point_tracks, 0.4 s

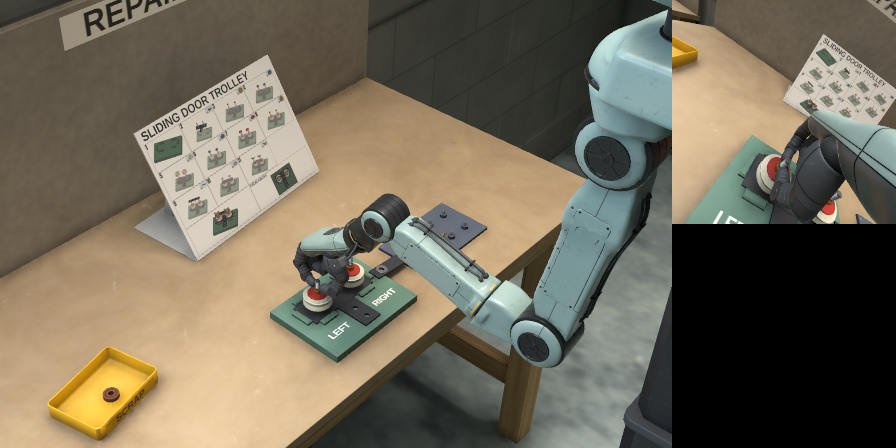R -35 126 1984, -8 80 59, -73 -45 51, 2, tips 23 39 129, 25 68 131, 8 53 81, -13 50 71. Base. Camera 1390, 1 -79 -62
0: (322.0, 238.6, 1.913)
1: (321.5, 289.9, 1.978)
2: (313.2, 284.3, 1.989)
3: (0.023, 0.039, 0.129)
4: (0.025, 0.068, 0.131)
5: (0.008, 0.053, 0.081)
6: (-0.013, 0.050, 0.071)
base: (0.000, 0.000, 0.000)

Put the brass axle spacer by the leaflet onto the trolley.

0: (322.0, 238.4, 1.912)
1: (322.5, 290.4, 1.976)
2: (312.1, 283.4, 1.990)
3: (0.023, 0.034, 0.129)
4: (0.024, 0.075, 0.131)
5: (0.008, 0.053, 0.085)
6: (-0.013, 0.049, 0.075)
